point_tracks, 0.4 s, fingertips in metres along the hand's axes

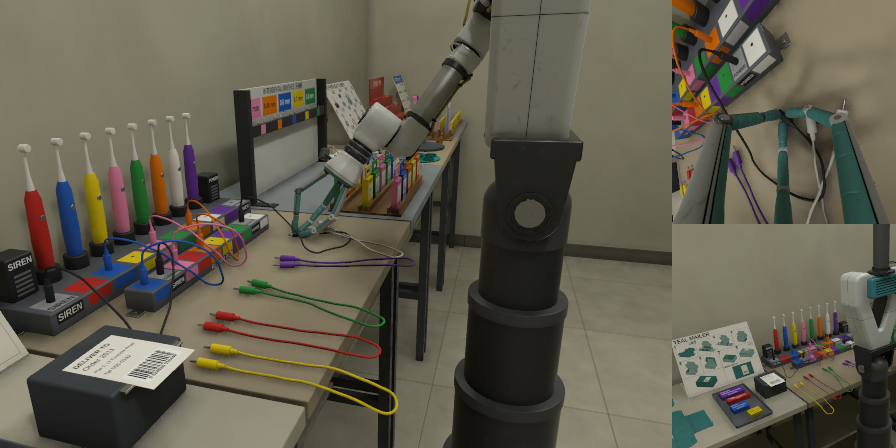R -80 16 1170, -59 80 12, 78 52 35, 11, tips 0 -13 199, 12 2 198, -10 4 199. Base. Camera 391, -1 -95 -31
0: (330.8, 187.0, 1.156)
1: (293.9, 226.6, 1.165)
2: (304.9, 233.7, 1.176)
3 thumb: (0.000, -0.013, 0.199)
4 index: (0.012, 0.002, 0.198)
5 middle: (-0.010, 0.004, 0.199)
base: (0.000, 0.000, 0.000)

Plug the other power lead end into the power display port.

0: (330.0, 182.7, 1.155)
1: (294.7, 223.2, 1.166)
2: (301.8, 227.9, 1.173)
3 thumb: (0.000, -0.009, 0.198)
4 index: (0.006, 0.003, 0.197)
5 middle: (-0.005, 0.002, 0.197)
